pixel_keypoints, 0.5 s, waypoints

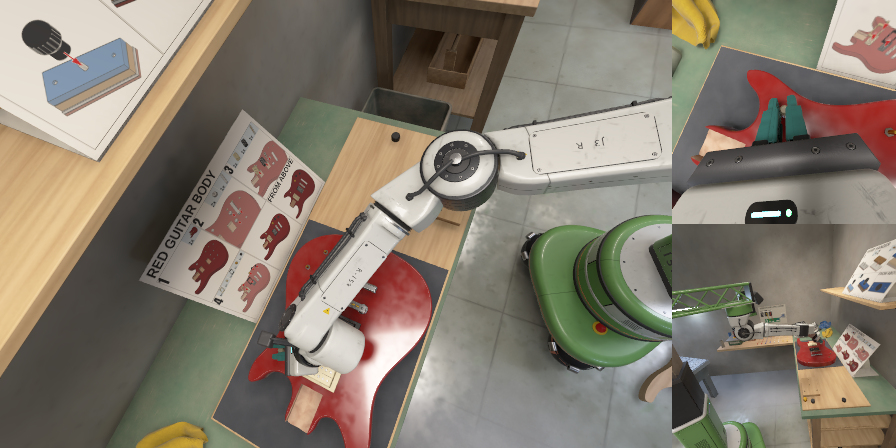R -121 274 722, -55 34 77, -6 -93 37, 12. Base. Camera 1678, -18 -35 -92

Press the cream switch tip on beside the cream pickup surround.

R470682498444705494444670502 B500500500
